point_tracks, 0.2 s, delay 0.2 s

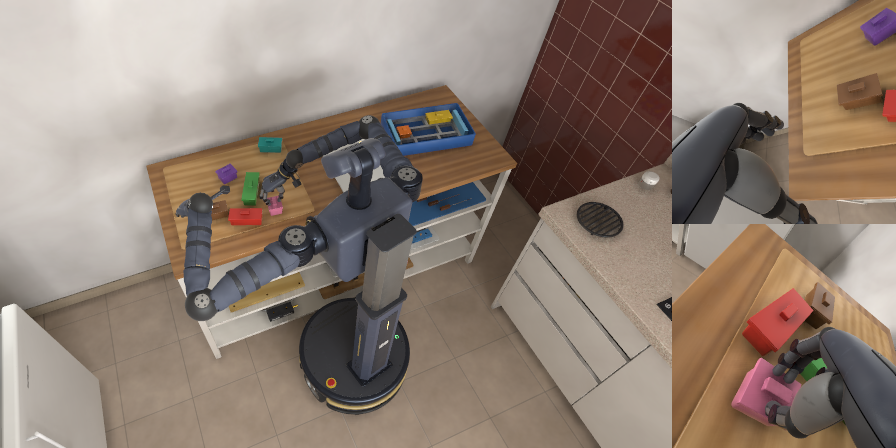R -255 -97 1967, -2 61 79, -96 21 -18, 27, tips 15 26 124, 24 68 125, 6 68 125, -10 40 66, -21 39 60. L -481 -11 1677, -1 61 79, 70 58 -43, 96, tips 15 12 123, 21 -106 124, 4 -106 125, -13 -107 122, -28 -104 102. Base. Camera 1572, 1 -61 -79
0: (270.2, 179.5, 1.872)
1: (278.6, 198.3, 1.971)
2: (267.2, 200.6, 1.962)
3: (0.015, 0.026, 0.124)
4: (0.024, 0.068, 0.125)
5: (0.006, 0.068, 0.125)
6: (-0.010, 0.040, 0.066)
7: (-0.021, 0.039, 0.060)
10: (190.0, 197.7, 1.581)
11: (207.4, 229.6, 1.652)
12: (188.4, 210.6, 1.702)
13: (0.015, 0.012, 0.123)
14: (0.021, -0.106, 0.124)
15: (0.004, -0.106, 0.125)
16: (-0.013, -0.107, 0.122)
17: (-0.028, -0.104, 0.102)
base: (0.000, 0.000, 0.000)

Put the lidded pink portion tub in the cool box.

0: (270.3, 179.8, 1.873)
1: (276.8, 199.0, 1.971)
2: (269.3, 200.5, 1.965)
3: (0.015, 0.033, 0.124)
4: (0.024, 0.061, 0.126)
5: (0.007, 0.062, 0.125)
10: (190.0, 197.7, 1.582)
11: (207.4, 229.5, 1.652)
12: (188.4, 210.6, 1.702)
